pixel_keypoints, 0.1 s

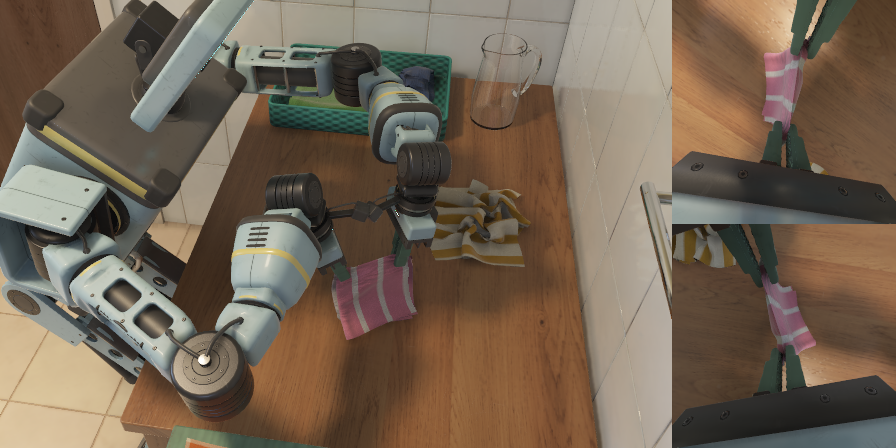R 10 83 1205, 36 61 71, 26 66 -70, 7. L 113 59 1223, -13 75 65, -27 -66 70, 7. Base. Camera 1021, 0 -72 -70

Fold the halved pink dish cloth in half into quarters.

R473492535497546531501563528 L566456536552526532557542528 B500500500
